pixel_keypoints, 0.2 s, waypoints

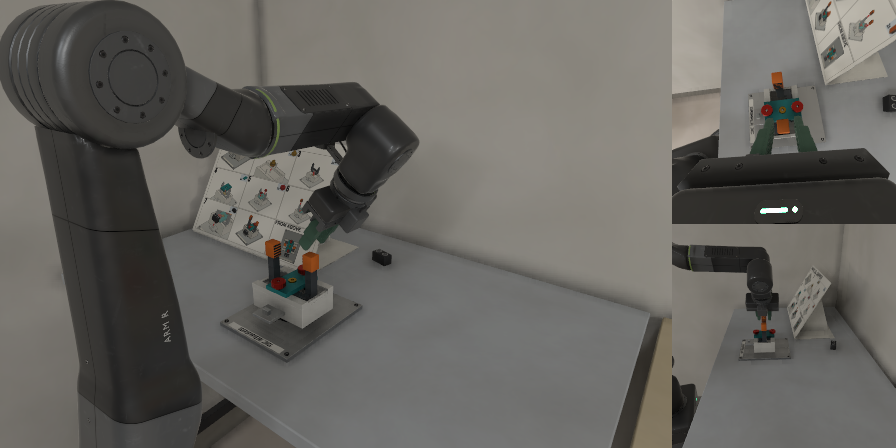R -37 24 777, -46 60 66, 65 -27 71, 28. Base. Camera 1284, 0 -93 -37

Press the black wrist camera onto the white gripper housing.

R523434482482511492503501487
